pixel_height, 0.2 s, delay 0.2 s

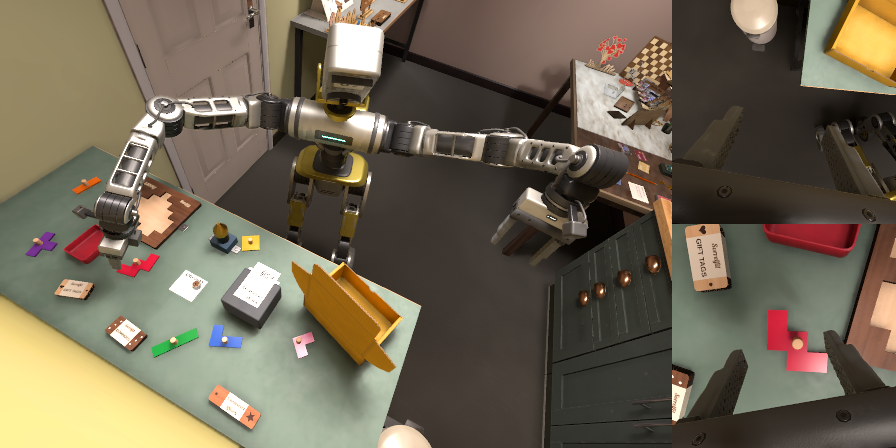R -483 783 418, -31 95 0, 0 0 100, 72. L 443 501 332, -11 98 -17, -84 0 54, 74. Base. Camera 875, 10 81 58, 99 -12 0

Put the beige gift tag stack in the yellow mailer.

R122252090500500500500 L515249372500500500500 B594497468
